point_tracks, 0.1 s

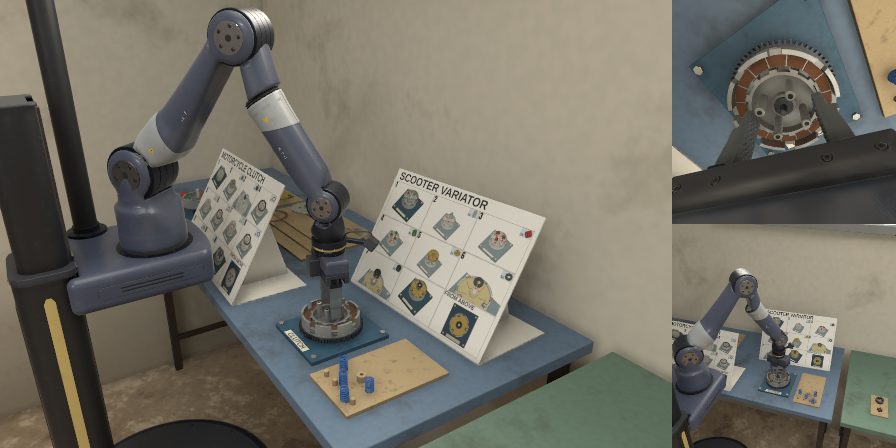R -11 165 1137, 2 93 37, 29 35 -89, 60. Base. Camera 639, -2 -93 -37
0: (328.5, 250.4, 1.093)
1: (324.5, 294.7, 1.173)
2: (335.5, 313.5, 1.101)
base: (0.000, 0.000, 0.000)

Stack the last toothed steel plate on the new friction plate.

0: (328.3, 236.1, 1.088)
1: (324.4, 281.6, 1.168)
2: (335.4, 299.6, 1.096)
